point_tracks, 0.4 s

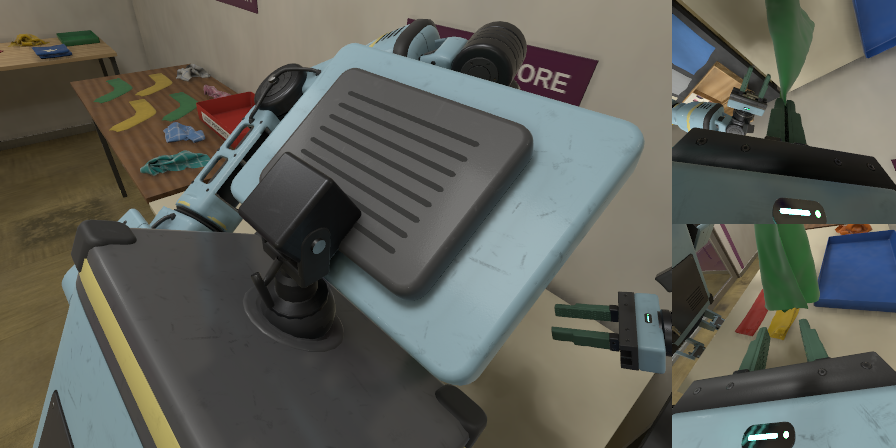R 362 157 602, -79 4 61, 49 -54 68, 41. L 266 -36 551, 42 74 53, 22 -65 73, 2. Base. Camera 714, 2 -79 -62
0: (660.0, 331.0, 0.529)
1: (559.5, 335.2, 0.581)
2: (562.7, 307.8, 0.623)
10: (501.3, 127.0, 0.487)
11: (515.4, 194.1, 0.558)
12: (517.4, 203.1, 0.543)
base: (0.000, 0.000, 0.000)

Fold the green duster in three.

0: (663.8, 310.3, 0.537)
1: (568.9, 328.7, 0.576)
2: (564.2, 299.5, 0.621)
10: (513.3, 129.6, 0.462)
11: (514.9, 205.4, 0.534)
12: (514.5, 214.7, 0.518)
